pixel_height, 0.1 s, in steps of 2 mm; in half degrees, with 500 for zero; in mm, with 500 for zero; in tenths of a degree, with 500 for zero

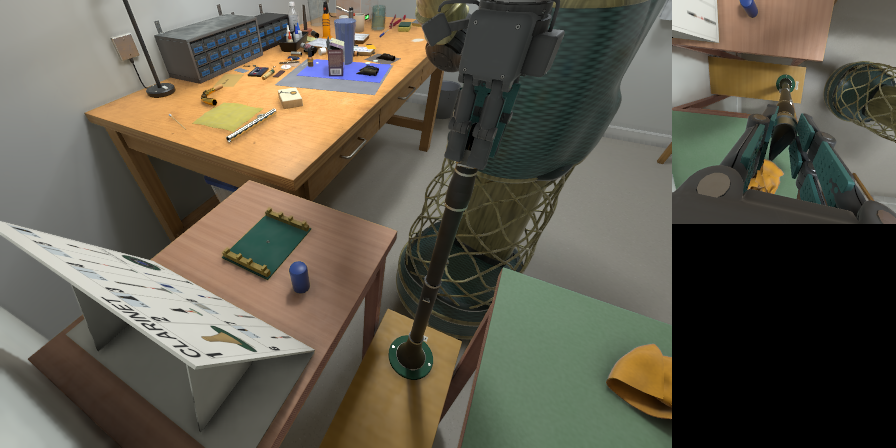R 169 213 363, 0 100 -2, 64 2 77, 26. Base. Camera 1369, -2 69 72, 100 4 0

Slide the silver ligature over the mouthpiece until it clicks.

R469154570501500500474 B500500500
